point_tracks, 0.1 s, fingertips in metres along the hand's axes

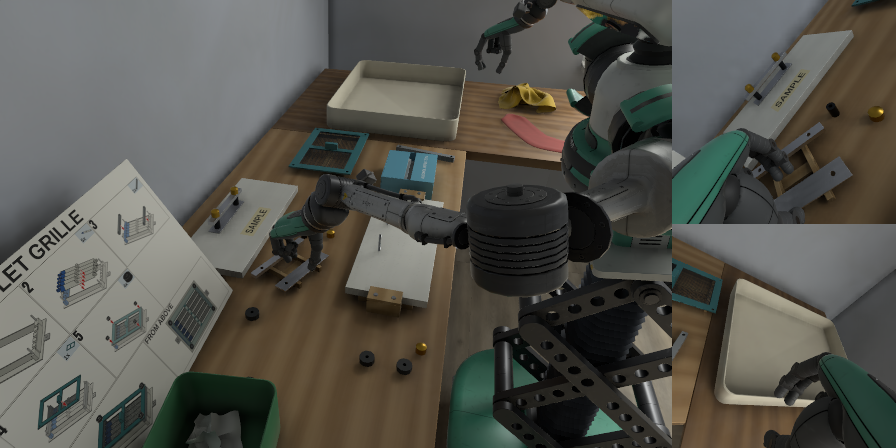R 420 -428 1337, -1 82 58, -73 -39 55, 34, tips 15 22 124, 24 72 125, 7 71 125, -10 40 66, -22 39 60. L -67 67 941, 0 82 58, 80 35 -49, 36, tips 15 -21 124, 23 -72 126, 6 -72 125, -10 -40 66, -22 -39 60. Camera 638, 0 -82 -57
0: (498.4, 18.8, 1.268)
1: (498.9, 67.7, 1.322)
2: (480.8, 63.3, 1.352)
3 thumb: (0.015, 0.022, 0.124)
4 index: (0.024, 0.072, 0.125)
5 middle: (0.007, 0.071, 0.125)
6 ring: (-0.010, 0.040, 0.066)
7 little: (-0.022, 0.039, 0.060)
10: (297.3, 205.6, 0.872)
11: (311.2, 263.9, 0.927)
12: (288.9, 252.7, 0.955)
13 thumb: (0.015, -0.021, 0.124)
14 index: (0.023, -0.072, 0.126)
15 middle: (0.006, -0.072, 0.125)
16 ring: (-0.010, -0.040, 0.066)
17 little: (-0.022, -0.039, 0.060)

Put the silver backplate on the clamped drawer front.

0: (498.5, 18.8, 1.268)
1: (499.0, 67.7, 1.322)
2: (480.8, 63.3, 1.352)
3 thumb: (0.015, 0.023, 0.124)
7 little: (-0.021, 0.039, 0.060)
10: (298.9, 213.7, 0.886)
11: (312.8, 270.7, 0.941)
12: (290.9, 259.5, 0.969)
13 thumb: (0.015, -0.022, 0.124)
15 middle: (0.006, -0.073, 0.125)
16 ring: (-0.011, -0.040, 0.066)
17 little: (-0.020, -0.039, 0.060)
